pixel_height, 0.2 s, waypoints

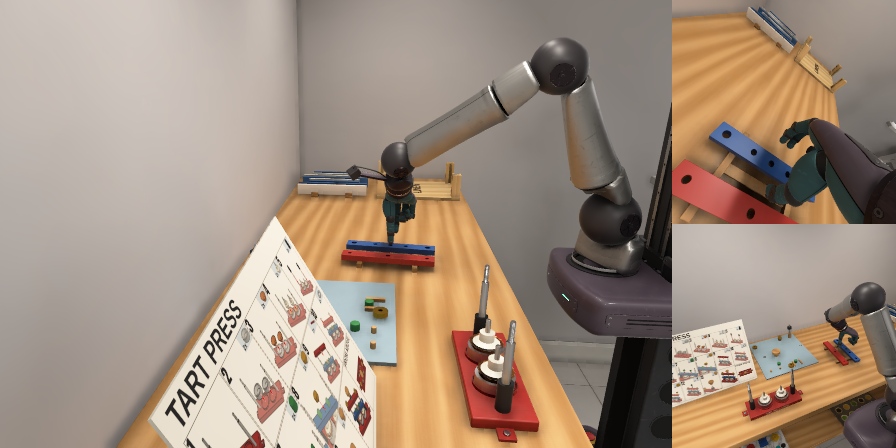R 139 428 1184, 0 100 0, 17 0 99, 64, tips 15 7 124, 24 86 125, 7 86 125, -10 40 66, -21 40 59. Base. Camera 488, 0 32 95, 100 0 0

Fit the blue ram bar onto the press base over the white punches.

R390234052500501500501t500500500i500500500m500500500r500500500l500500500 B500500500
